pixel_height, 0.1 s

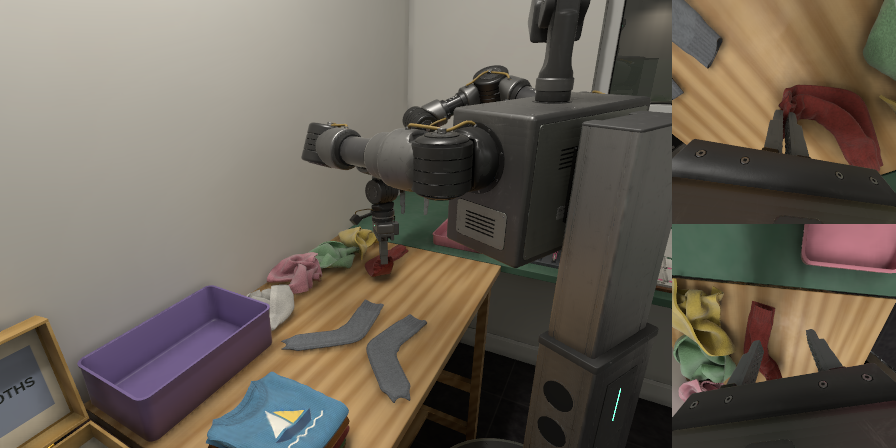R 234 500 1346, 0 100 0, 97 0 -25, 61. L 119 593 1184, 1 99 -13, -6 13 99, 6. Base. Camera 662, -2 37 93, 100 4 0

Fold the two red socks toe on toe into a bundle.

R414210162500499500500 L384260069499499500500 B510500498
